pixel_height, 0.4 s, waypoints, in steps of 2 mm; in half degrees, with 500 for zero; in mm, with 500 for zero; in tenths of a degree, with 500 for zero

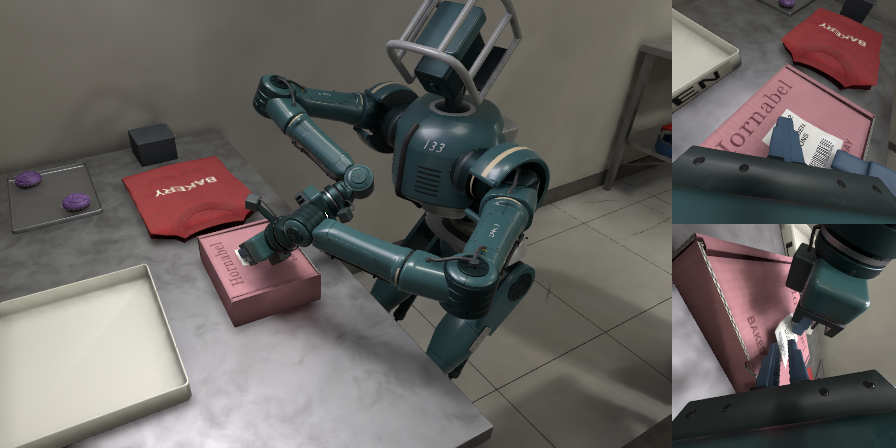R -112 657 931, -80 44 -40, -39 -90 -20, 12. L -182 664 895, -63 63 46, 61 2 79, 0. Base. Camera 1596, 0 55 83, 100 -1 0

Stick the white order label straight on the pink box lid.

R284236470500500500500 L245254462499500498501 B500500500
